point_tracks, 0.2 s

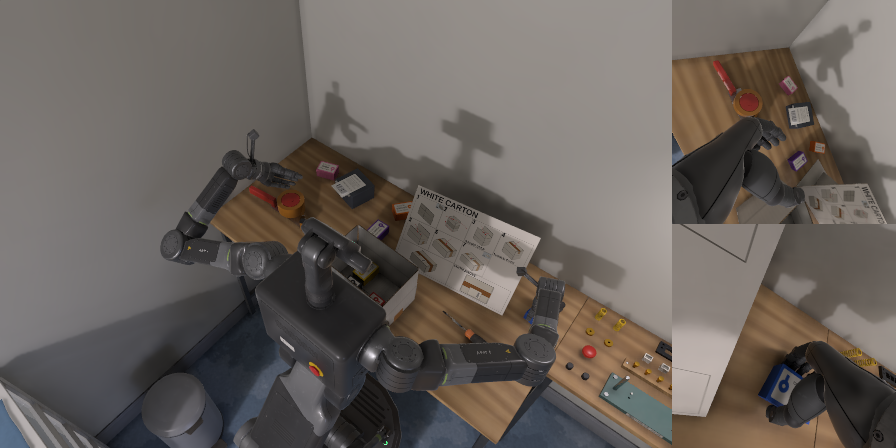R 655 290 1587, -17 73 66, 76 -33 56, 58, tips 15 10 125, 21 84 126, 4 83 125, -12 85 122, -28 83 109. L -129 -157 1586, 94 23 23, 21 12 -97, 76, tips 15 -1 124, 21 -92 125, 4 -92 125, -12 -93 122, -27 -94 107. Base. Camera 2273, -3 -62 -78
0: (551.5, 287.8, 1.508)
1: (528.3, 316.6, 1.565)
2: (540.9, 306.3, 1.609)
3: (0.015, 0.010, 0.125)
4: (0.021, 0.084, 0.126)
5: (0.004, 0.083, 0.125)
6: (-0.012, 0.085, 0.122)
7: (-0.028, 0.083, 0.109)
10: (259.7, 165.5, 1.558)
11: (297.5, 175.5, 1.539)
12: (293.7, 174.8, 1.632)
13: (0.015, -0.001, 0.124)
14: (0.021, -0.092, 0.125)
15: (0.004, -0.092, 0.125)
16: (-0.012, -0.093, 0.122)
17: (-0.027, -0.094, 0.107)
base: (0.000, 0.000, 0.000)

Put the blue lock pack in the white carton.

0: (551.3, 287.8, 1.508)
1: (529.6, 315.4, 1.570)
2: (539.3, 307.4, 1.604)
3: (0.015, 0.013, 0.125)
4: (0.021, 0.079, 0.126)
5: (0.004, 0.078, 0.125)
6: (-0.012, 0.080, 0.122)
7: (-0.028, 0.077, 0.109)
10: (259.7, 165.5, 1.558)
11: (297.5, 175.4, 1.539)
12: (293.7, 174.7, 1.632)
15: (0.004, -0.091, 0.125)
